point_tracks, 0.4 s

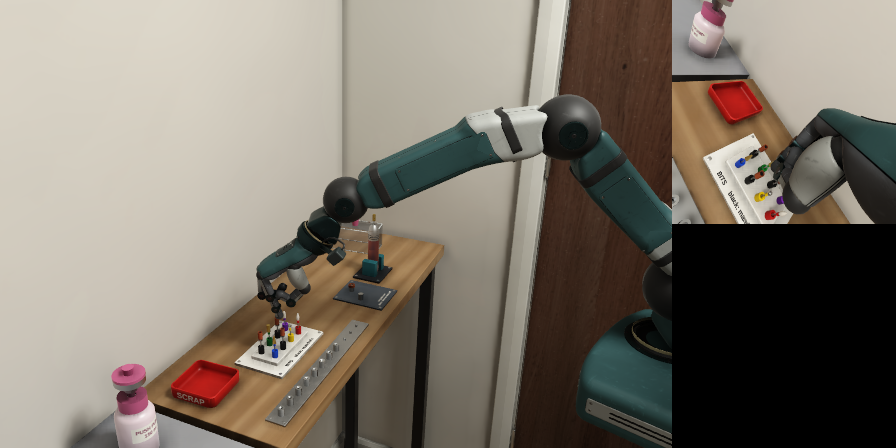R -97 153 1124, 0 92 39, -100 -3 9, 0, tips 22 45 81, 17 49 125, 6 44 75. Camera 661, 0 -92 -39
0: (277.0, 248.3, 1.077)
1: (285.3, 310.7, 1.123)
2: (274.0, 310.2, 1.125)
3: (0.022, 0.045, 0.081)
4: (0.017, 0.049, 0.125)
5: (0.006, 0.044, 0.075)

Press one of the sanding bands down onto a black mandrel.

0: (279.0, 256.4, 1.078)
1: (287.2, 318.5, 1.123)
2: (275.9, 318.0, 1.125)
3: (0.022, 0.044, 0.080)
5: (0.006, 0.044, 0.074)
